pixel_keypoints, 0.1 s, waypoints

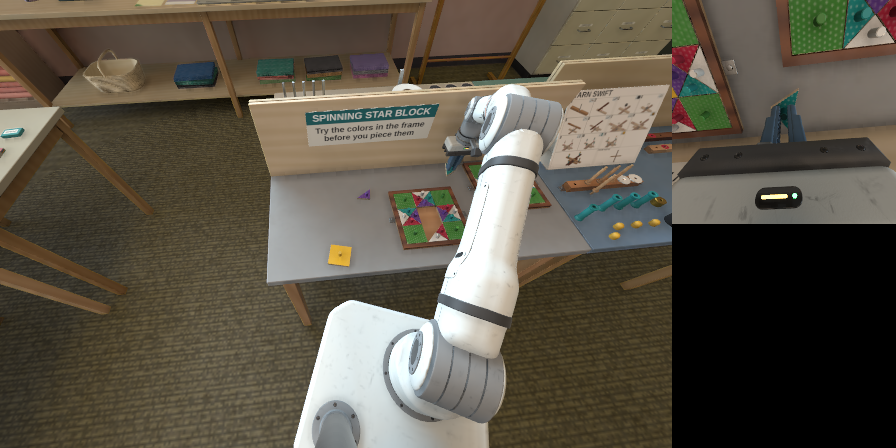R 422 -210 931, 0 53 85, -100 7 -4, 9. Base. Camera 736, 0 -53 -84

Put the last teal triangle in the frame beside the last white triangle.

R625394427612434435608435434 B500500500
